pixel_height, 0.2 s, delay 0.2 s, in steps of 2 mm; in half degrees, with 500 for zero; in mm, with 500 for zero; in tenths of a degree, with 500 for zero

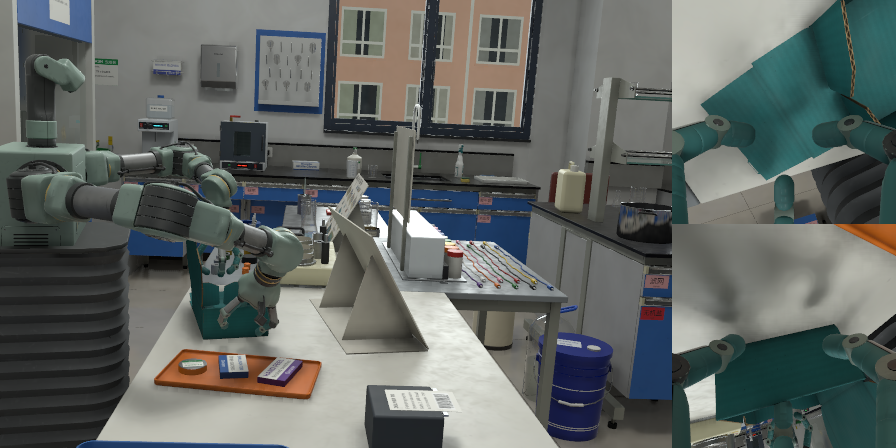R -185 482 1459, -38 79 48, -85 -50 16, 75, tips 0 -45 147, 39 23 146, -40 22 146. L -293 469 1789, 4 99 -12, 29 -12 -95, 52, tips 0 34 135, 29 -17 135, -30 -17 135. Base. Camera 1389, 1 17 98, 100 -5 0

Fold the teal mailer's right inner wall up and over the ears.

R241324446495500500485t500500500i500500500m516478496 L217270458482500495501t500500500i500501500m500501500 B500500500
